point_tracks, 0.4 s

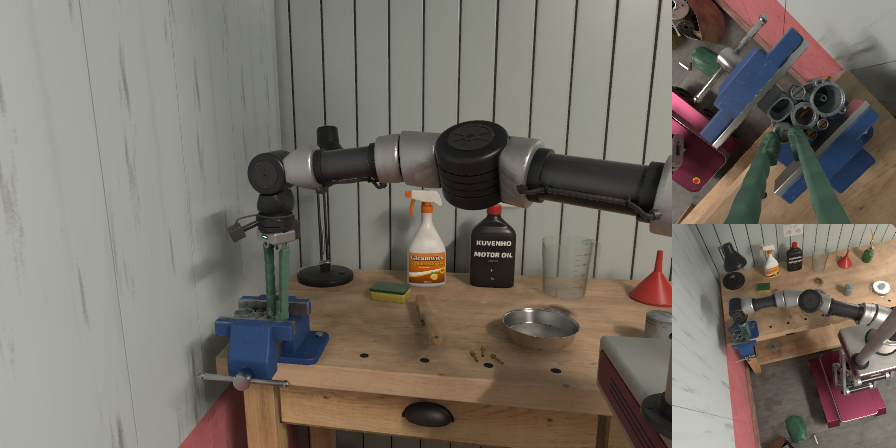R -110 162 925, -1 97 23, -66 -18 73, 10. Camera 1356, -3 -98 -22
0: (275.1, 247.8, 0.897)
1: (281.2, 311.9, 0.914)
2: (271.9, 307.0, 0.936)

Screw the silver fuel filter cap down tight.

0: (275.1, 258.7, 0.898)
1: (276.3, 323.4, 0.911)
2: (278.2, 316.5, 0.941)
